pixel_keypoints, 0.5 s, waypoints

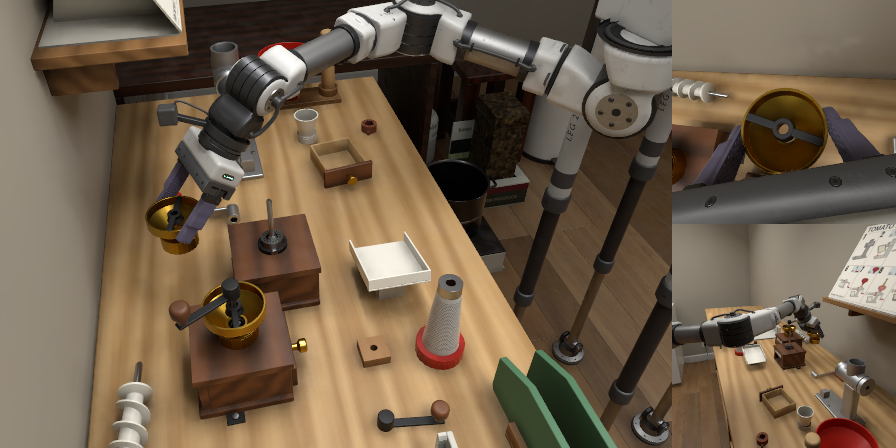R -233 -11 871, -56 79 26, -51 -57 65, 81. Camera 714, 0 -75 -66

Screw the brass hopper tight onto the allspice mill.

R437304433399439441379386441
